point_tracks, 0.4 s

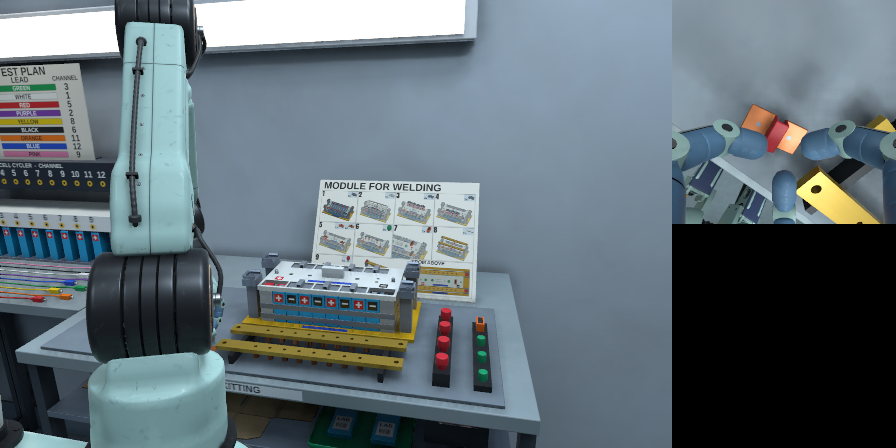R -265 229 978, 9 92 38, 99 -10 1, 27, tips 0 -22 132, 19 11 132, -19 11 132. Base. Camera 526, -3 -96 -28
0: (191.3, 284.6, 0.933)
1: (191.8, 338.0, 0.978)
2: (215.2, 335.6, 0.978)
3: (0.000, -0.022, 0.132)
4: (0.019, 0.011, 0.132)
5: (-0.019, 0.011, 0.132)
base: (0.000, 0.000, 0.000)

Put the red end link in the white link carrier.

0: (191.4, 290.3, 0.937)
1: (191.7, 343.2, 0.982)
2: (215.1, 340.7, 0.983)
4: (0.018, 0.010, 0.132)
5: (-0.018, 0.010, 0.132)
